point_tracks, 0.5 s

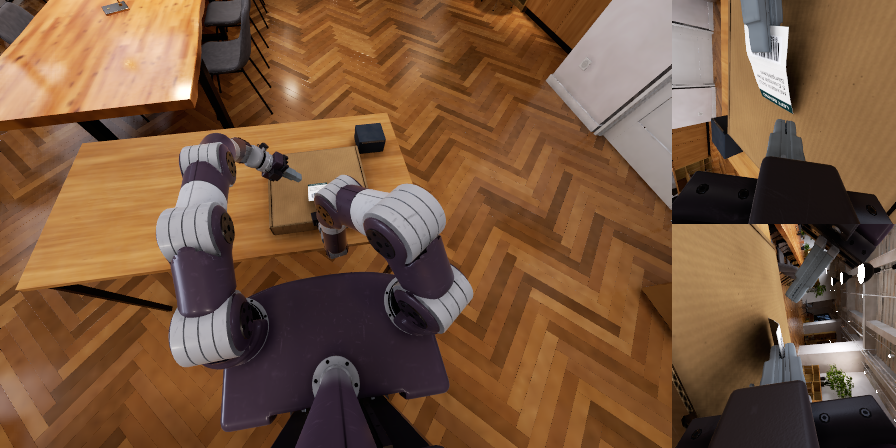R -63 -99 861, -29 -76 59, -4 -60 -80, 4. L -143 -174 885, 70 24 68, -70 41 58, 0. Base. Camera 839, 0 -45 -89
0: (326.3, 220.6, 0.791)
1: (317.9, 198.0, 0.871)
2: (317.2, 193.4, 0.851)
10: (268.0, 163.2, 0.804)
11: (295.0, 177.6, 0.891)
12: (298.2, 174.8, 0.879)
base: (0.000, 0.000, 0.000)

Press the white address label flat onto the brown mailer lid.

0: (326.6, 223.4, 0.803)
1: (318.1, 200.4, 0.881)
2: (317.6, 196.7, 0.865)
10: (275.4, 164.1, 0.808)
11: (301.2, 178.8, 0.896)
12: (305.3, 175.3, 0.882)
